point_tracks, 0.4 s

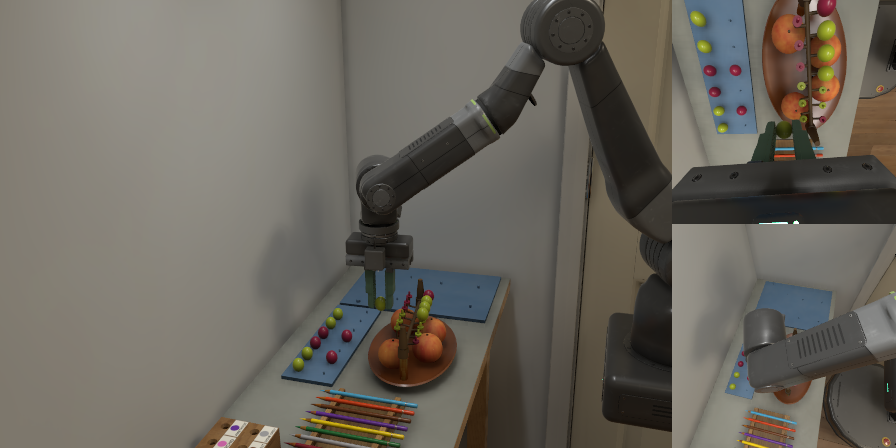R 80 137 1267, 4 94 34, 96 6 -28, 20. Camera 703, -5 -94 -34
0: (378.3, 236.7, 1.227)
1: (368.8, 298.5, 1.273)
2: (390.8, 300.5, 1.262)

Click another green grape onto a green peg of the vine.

0: (416.5, 239.4, 1.243)
1: (411.5, 300.8, 1.287)
2: (422.6, 301.6, 1.281)
